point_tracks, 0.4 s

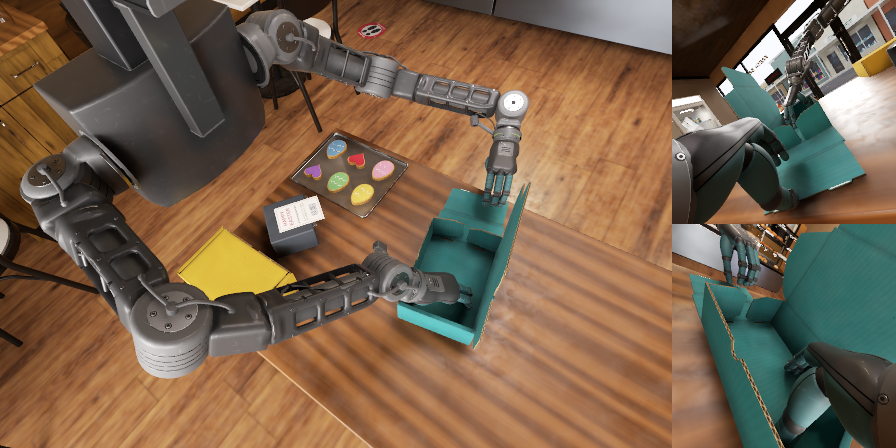R 219 167 853, 15 55 82, 98 -19 -5, 96, tips 15 -12 123, 21 104 125, 4 104 126, -13 107 121. L 378 -67 965, -4 88 48, 30 -45 84, 42, tips 14 -16 124, 21 -74 125, 4 -74 125, -12 -75 122. Base. Camera 839, -14 -56 -82
0: (438.3, 274.8, 0.754)
1: (408.6, 303.8, 0.856)
2: (461.1, 294.1, 0.850)
3: (0.015, -0.012, 0.123)
4: (0.021, 0.104, 0.125)
5: (0.004, 0.104, 0.126)
6: (-0.013, 0.107, 0.121)
10: (499.1, 149.2, 0.908)
11: (486.8, 191.2, 0.992)
12: (487.6, 201.0, 0.939)
13: (0.014, -0.016, 0.124)
14: (0.021, -0.074, 0.125)
15: (0.004, -0.074, 0.125)
16: (-0.012, -0.075, 0.122)
base: (0.000, 0.000, 0.000)

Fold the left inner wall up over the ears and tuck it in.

0: (435.9, 278.4, 0.768)
1: (405.9, 306.0, 0.867)
2: (452.9, 298.5, 0.866)
3: (0.015, -0.011, 0.123)
4: (0.021, 0.106, 0.125)
5: (0.004, 0.096, 0.129)
6: (-0.013, 0.106, 0.121)
10: (499.7, 144.2, 0.911)
11: (486.0, 190.7, 0.976)
12: (487.5, 195.5, 0.932)
13: (0.017, -0.024, 0.124)
14: (0.021, -0.074, 0.126)
